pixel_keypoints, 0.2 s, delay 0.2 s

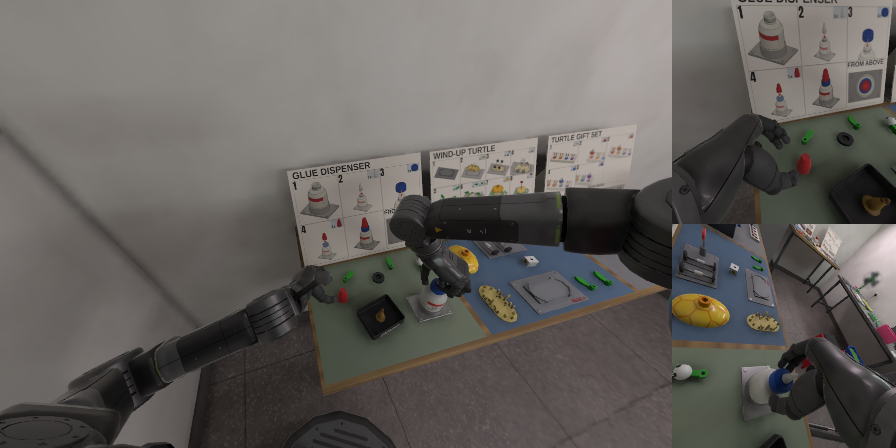R 250 148 545, 1 74 68, 93 24 -28, 43, tips 15 18 124, 24 75 125, 6 75 125, -10 40 66, -22 39 60. L -18 170 583, 57 47 67, 31 64 -71, 42, tips 15 -19 125, 24 -76 125, 6 -75 126, -10 -40 66, -21 -39 60. Base. Camera 580, -1 -74 -68

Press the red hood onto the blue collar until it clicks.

R619542497594597463610582532t500500500m500500500r500500499l500500500 L461574499496611500489581499t500500500i500500500m500500500r500500500l500500499 B500500500
